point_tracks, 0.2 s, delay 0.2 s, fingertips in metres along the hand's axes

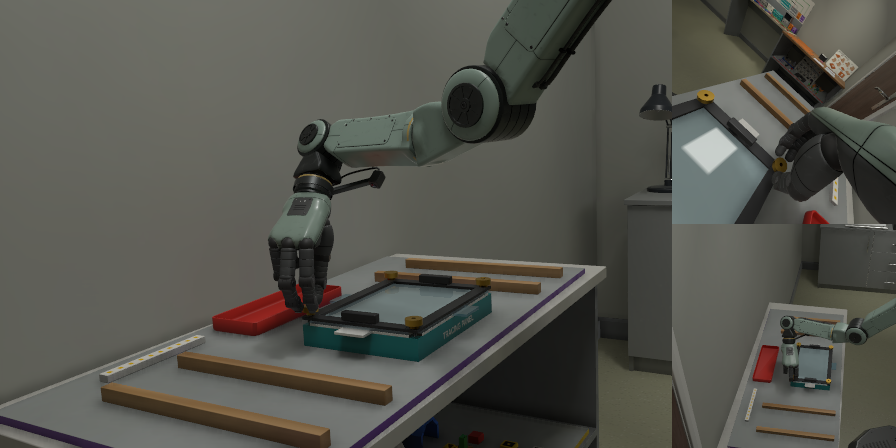R -38 115 1171, 6 99 14, -40 16 -90, 25, tips 17 35 148, 31 78 149, 8 81 150, -13 52 69. Base. Camera 370, -6 -99 -15
0: (305.7, 220.7, 1.154)
1: (316.7, 293.3, 1.192)
2: (304.4, 300.3, 1.151)
3 thumb: (0.017, 0.035, 0.148)
4 index: (0.031, 0.078, 0.149)
5 middle: (0.008, 0.081, 0.150)
6 ring: (-0.013, 0.052, 0.069)
base: (0.000, 0.000, 0.000)

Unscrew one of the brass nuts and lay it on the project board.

0: (307.3, 214.5, 1.155)
1: (326.1, 287.9, 1.185)
2: (297.9, 293.5, 1.158)
3 thumb: (0.019, 0.031, 0.149)
4 index: (0.031, 0.082, 0.150)
5 middle: (0.009, 0.081, 0.150)
6 ring: (-0.013, 0.049, 0.078)
